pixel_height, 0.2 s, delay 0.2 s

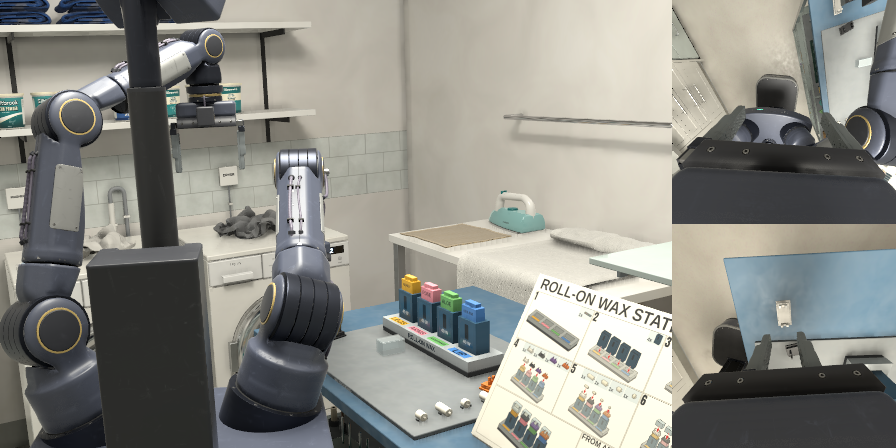R -90 515 1731, 0 100 -1, 87 0 49, 36. L -252 164 1451, 0 100 0, 99 0 11, 110. Base. Camera 622, -1 20 98, 100 4 0

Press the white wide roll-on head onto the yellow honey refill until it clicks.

R306312053501500500500 L210164457 B500500500
